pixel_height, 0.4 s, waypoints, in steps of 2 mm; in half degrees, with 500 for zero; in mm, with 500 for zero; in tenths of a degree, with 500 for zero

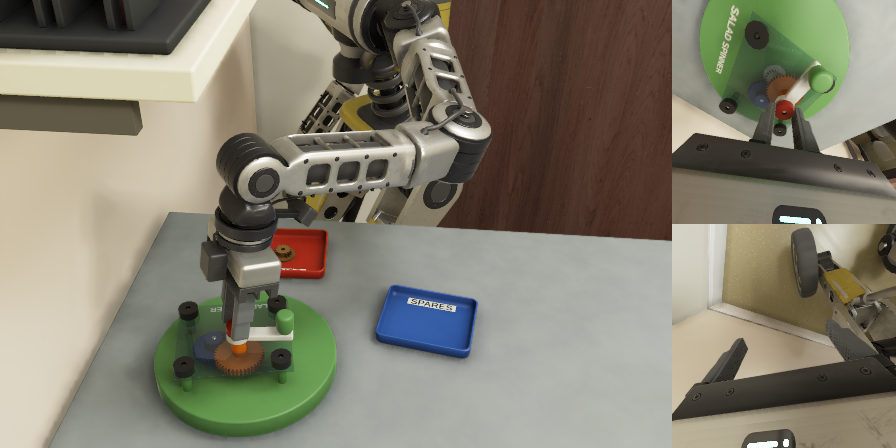R -88 1073 1535, 0 100 0, 45 0 -89, 110. L -119 587 625, -15 99 -8, 45 0 -89, 24. Base. Camera 1532, 0 58 82, 100 0 0

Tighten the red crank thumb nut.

R300219230 L201342472500500500476 B500500500
